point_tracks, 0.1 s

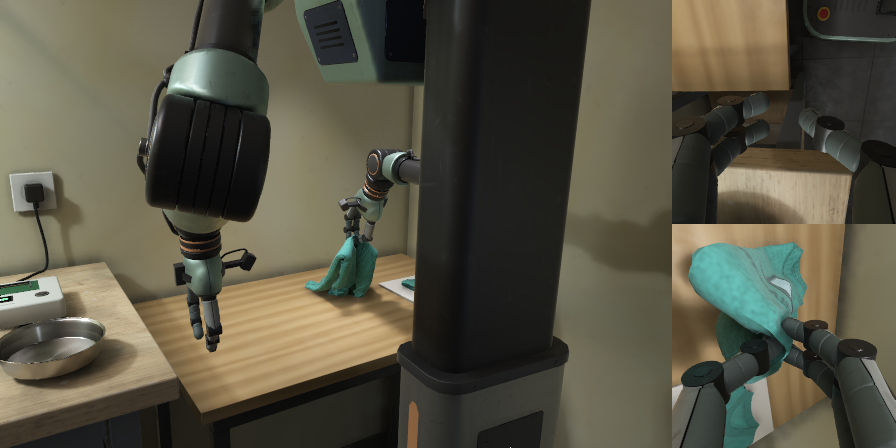R 47 33 1341, -28 71 64, -44 -69 57, 0, tips 0 -8 145, 12 5 148, -12 4 147. L -204 177 849, -2 92 38, 43 35 -83, 22, tips 0 20 145, 12 -19 147, -12 -19 146. Base. Camera 520, 1 -97 -24
0: (369.1, 200.9, 1.264)
1: (355.5, 238.9, 1.335)
2: (351.9, 233.3, 1.347)
3: (0.000, -0.008, 0.145)
4: (0.012, 0.005, 0.148)
5: (-0.012, 0.004, 0.147)
10: (201.9, 266.9, 0.803)
11: (210.7, 341.1, 0.831)
12: (204.4, 327.2, 0.866)
13: (0.000, 0.020, 0.145)
14: (0.012, -0.019, 0.147)
15: (-0.012, -0.019, 0.146)
base: (0.000, 0.000, 0.000)

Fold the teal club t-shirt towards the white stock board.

0: (375.8, 212.4, 1.246)
1: (361.2, 249.4, 1.319)
2: (357.5, 243.5, 1.331)
3: (0.000, 0.019, 0.127)
4: (0.012, -0.020, 0.134)
5: (-0.012, -0.017, 0.134)
10: (201.9, 266.9, 0.803)
11: (210.7, 341.2, 0.831)
12: (204.4, 327.1, 0.867)
13: (0.000, 0.021, 0.145)
14: (0.012, -0.020, 0.147)
